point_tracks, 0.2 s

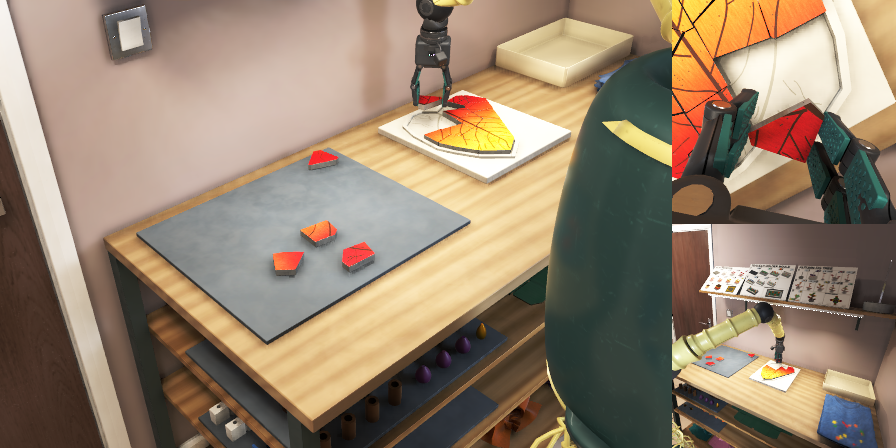R 233 -314 1826, 3 83 56, -99 -7 15, 57. Base. Camera 855, -3 -83 -56
0: (432.0, 48.4, 1.758)
1: (445.5, 95.9, 1.820)
2: (414.2, 94.6, 1.831)
base: (0.000, 0.000, 0.000)

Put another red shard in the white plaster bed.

0: (445.6, 45.5, 1.784)
1: (456.3, 93.7, 1.840)
2: (430.0, 89.7, 1.864)
